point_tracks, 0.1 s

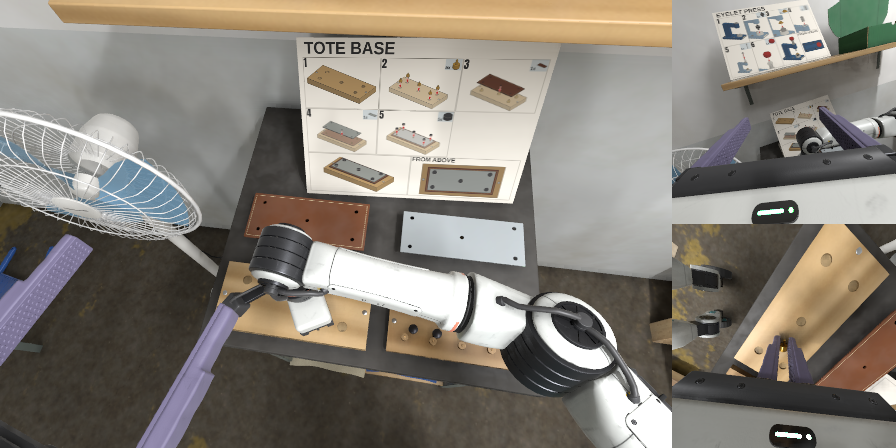R -32 143 653, 11 41 91, -33 -84 42, 15. L -148 49 286, 39 -82 42, 92 36 -16, 128. Base. Camera 691, -8 -42 -90
0: (304.0, 287.0, 0.544)
1: (319.7, 313.6, 0.645)
2: (313.6, 295.1, 0.660)
10: (25.4, 454.9, 0.235)
11: (225.8, 325.2, 0.273)
12: (65.0, 250.5, 0.298)
base: (0.000, 0.000, 0.000)

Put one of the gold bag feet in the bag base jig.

0: (305.0, 282.0, 0.528)
1: (317.4, 307.3, 0.632)
2: (313.7, 296.4, 0.641)
10: (25.3, 455.2, 0.235)
11: (225.8, 325.4, 0.273)
12: (64.9, 250.6, 0.298)
